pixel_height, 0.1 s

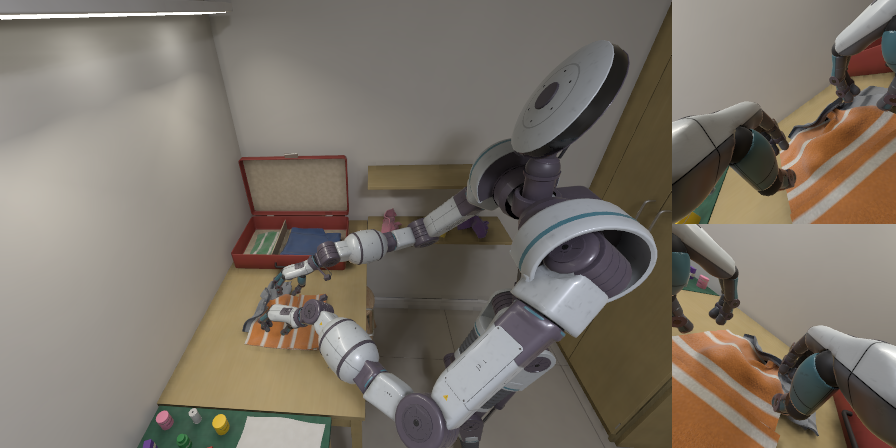R -262 980 953, -37 93 -3, -92 -37 -10, 37, tips 22 29 153, 30 86 154, 6 87 154. L -280 980 764, -35 93 11, 89 37 -25, 36, tips 22 -30 153, 29 -87 155, 6 -87 154. Base. Camera 1056, -3 56 83, 100 6 0

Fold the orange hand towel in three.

R288289080500500497501t500500500i500500500m500501500 L277327080499500497501t500500500i500499500m500500500 B500500500
